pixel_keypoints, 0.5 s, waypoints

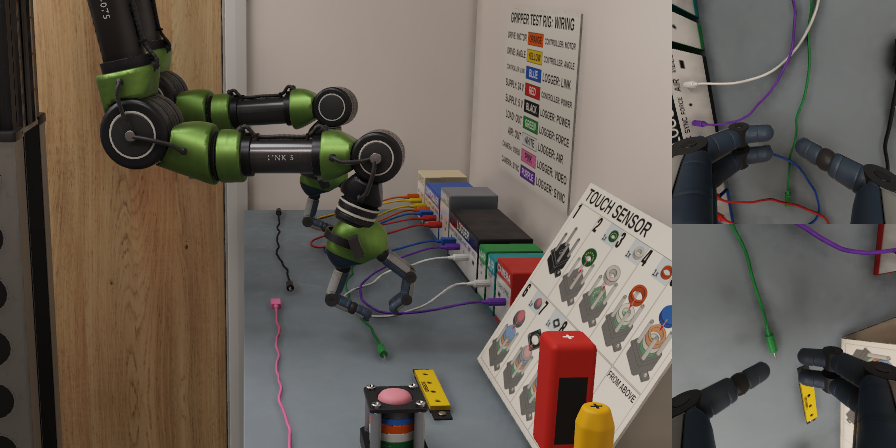R 68 133 1433, 33 93 18, 94 -32 -8, 26, tips 0 -22 130, 12 21 131, -12 21 131. L 21 15 1831, 39 91 14, -92 37 14, 20, tips 0 19 129, 12 -18 130, -12 -18 131. Base. Camera 527, 1 -97 -23

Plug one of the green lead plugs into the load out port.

R546569510528685511562684518t500500500i500500500m500500500 L485423500t500500500i500500500m500500500 B500500500
